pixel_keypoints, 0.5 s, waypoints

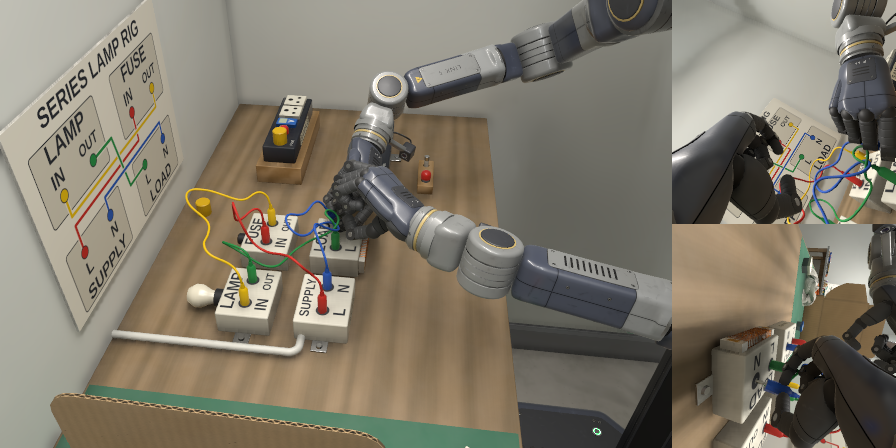R -11 -7 1004, -73 67 17, 37 59 -72, 2, tips 16 34 107, 21 56 109, 7 46 62, -10 43 56, -22 42 50. L 1 -24 859, -79 21 58, 24 97 -2, 15, tips 17 -26 106, 18 -68 108, 6 -43 74, -10 -40 66, -21 -39 59. Base. Camera 698, -1 -77 -63

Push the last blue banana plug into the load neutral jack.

R550417503494486501498494505t504520488i502480486m500500500r500501499l500500500 L572443500503494500497454500t500500500m500500500r500500500l500500500 B500500500
